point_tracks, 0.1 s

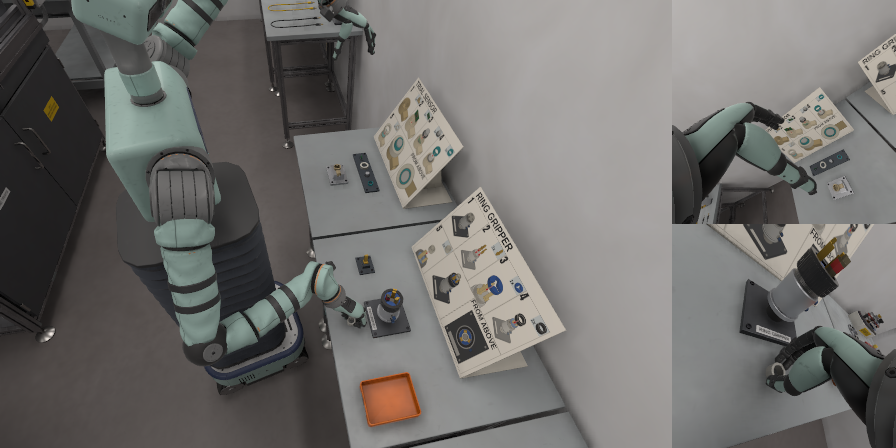R 45 268 993, -2 63 78, 92 33 -23, 19, tips 13 23 104, 18 54 105, 3 54 105. L 44 -424 873, -2 62 78, -92 29 -26, 81, tips 13 10 103, 18 -89 104, 3 -90 105. Base. Camera 960, 2 -63 -78
0: (353.8, 298.5, 0.900)
1: (344.7, 315.5, 0.998)
2: (357.3, 320.8, 0.988)
3: (0.013, 0.023, 0.104)
4: (0.018, 0.054, 0.105)
5: (0.003, 0.054, 0.105)
10: (356.0, -2.2, 0.779)
11: (334.0, 55.5, 0.860)
12: (370.8, 48.8, 0.886)
13: (0.013, 0.010, 0.103)
14: (0.018, -0.089, 0.104)
15: (0.003, -0.090, 0.105)
base: (0.000, 0.000, 0.000)

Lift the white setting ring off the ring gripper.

0: (353.8, 298.5, 0.899)
1: (347.2, 316.5, 0.995)
2: (354.9, 319.8, 0.990)
3: (0.013, 0.026, 0.104)
4: (0.018, 0.052, 0.105)
5: (0.003, 0.051, 0.104)
10: (356.1, -2.2, 0.779)
11: (334.0, 55.5, 0.860)
12: (370.9, 48.9, 0.886)
